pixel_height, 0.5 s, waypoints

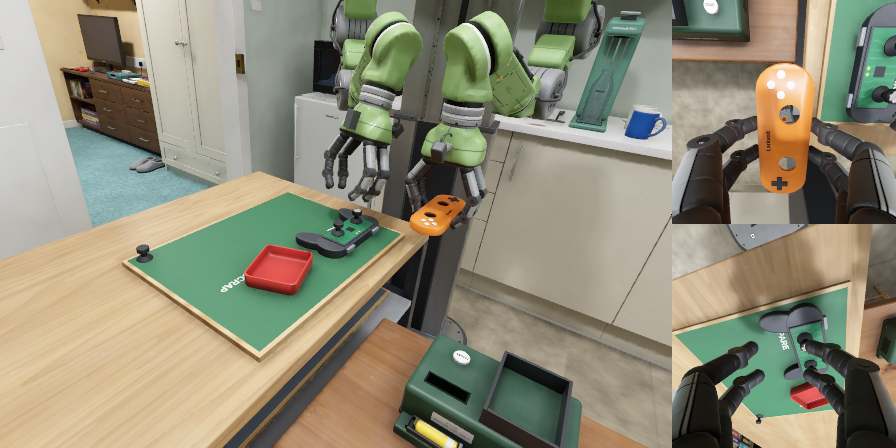R 40 259 630, -22 96 -18, 65 1 -76, 52, tips 18 -36 147, 18 32 147, -18 31 146, -18 -32 147. L 195 266 566, -1 100 0, -82 -1 57, 49, tips 18 32 146, 18 -33 146, -18 -33 146, -18 33 146. Base. Camera 346, 3 47 88, 100 -6 0

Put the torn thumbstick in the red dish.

R353199080490500511472t500512498i500489498m500490498r500511498 L456212080500500499485t500471490i500542483m500542482r500458483 B500500500
